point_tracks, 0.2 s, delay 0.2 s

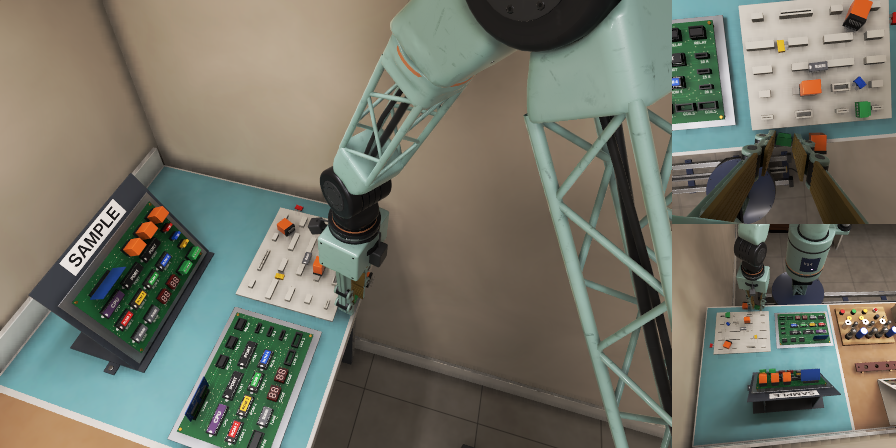R 34 153 1017, 1 64 77, 51 -67 54, 34. Camera 907, -1 -64 -77
0: (352.2, 262.9, 0.925)
1: (344.8, 305.3, 1.002)
2: (357.5, 286.0, 1.032)

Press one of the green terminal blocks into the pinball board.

0: (351.7, 261.1, 0.920)
1: (345.6, 302.1, 1.000)
2: (355.9, 286.2, 1.025)
